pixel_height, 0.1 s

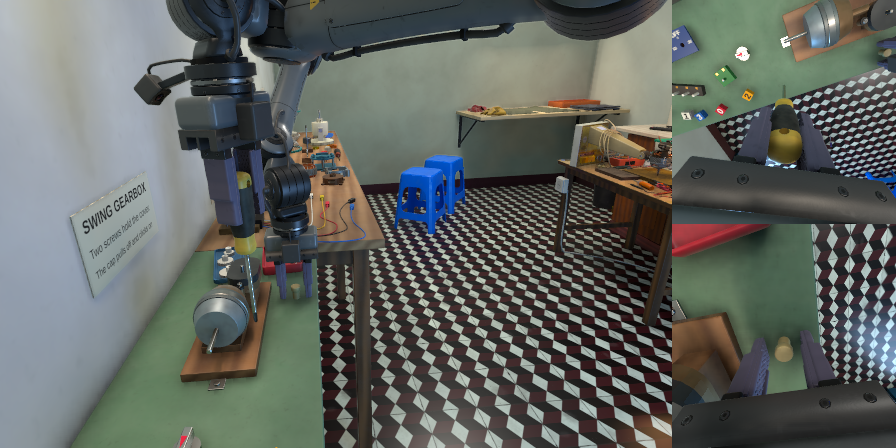R -96 391 695, 0 100 0, 100 0 7, 38. L -114 139 437, 1 100 0, 45 0 89, 30. Base. Camera 409, -2 35 94, 100 4 0

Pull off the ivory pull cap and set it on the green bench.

R295287021500500500500 L240207271500500500470 B500500500
